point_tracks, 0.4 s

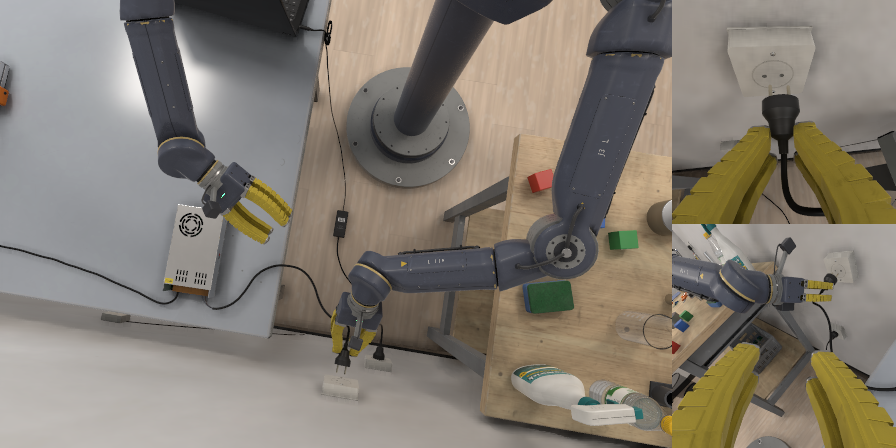R -124 6 917, 73 61 32, -67 53 52, 48. L 21 288 1027, -24 77 59, -97 -22 -11, 16. Camera 1122, 0 -11 -99
0: (229.9, 189.5, 0.879)
1: (285.7, 217.3, 0.900)
2: (266.3, 234.3, 0.934)
10: (357.7, 312.4, 0.956)
11: (336.4, 344.1, 1.025)
12: (351.4, 347.0, 1.029)

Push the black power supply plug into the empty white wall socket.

0: (230.0, 189.5, 0.879)
1: (285.6, 217.4, 0.900)
2: (266.4, 234.2, 0.934)
10: (357.0, 314.8, 0.955)
11: (340.3, 346.7, 1.026)
12: (348.6, 347.8, 1.029)
